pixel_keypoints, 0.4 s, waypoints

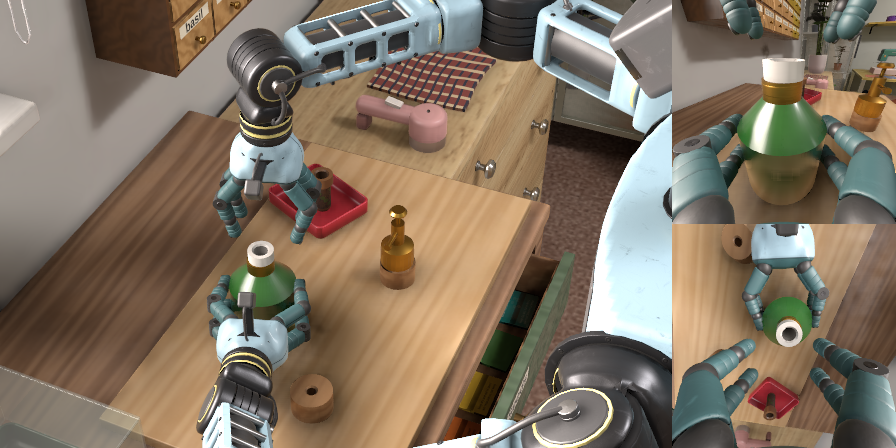R -82 -4 1365, -2 75 66, -99 -10 8, 59, tips 18 -37 131, 19 38 131, -19 38 131, -19 -38 131. L -90 93 1413, 9 -54 84, 100 4 -8, 76, tips 19 44 131, 19 -48 131, -19 -47 131, -19 45 131. Camera 1073, -2 -75 -66

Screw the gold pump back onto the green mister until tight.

R551341535579460534520455533i500500500m500500500r500500500 L414697500460610501397605500t500464493i500556484m500553484r500448484
